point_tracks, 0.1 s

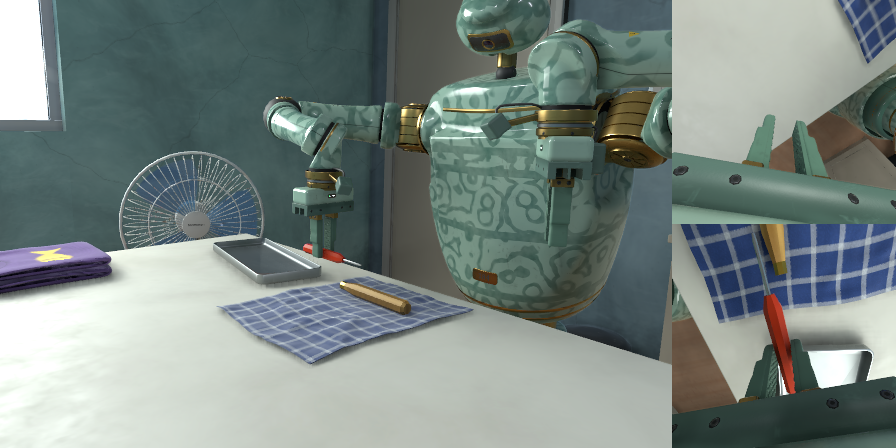R -24 49 1002, -1 98 19, -77 11 -62, 17. L 274 13 657, 0 98 18, 24 -17 96, 22. Base. Camera 288, 1 -98 -18
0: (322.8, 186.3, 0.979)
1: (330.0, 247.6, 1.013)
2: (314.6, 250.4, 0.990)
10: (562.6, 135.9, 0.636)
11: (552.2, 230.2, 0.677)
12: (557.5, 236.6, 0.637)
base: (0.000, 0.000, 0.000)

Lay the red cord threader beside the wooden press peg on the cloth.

0: (343.9, 189.5, 0.944)
1: (349.5, 253.4, 0.975)
2: (336.3, 255.8, 0.956)
10: (548.0, 143.4, 0.654)
11: (540.9, 235.0, 0.694)
12: (539.1, 241.0, 0.656)
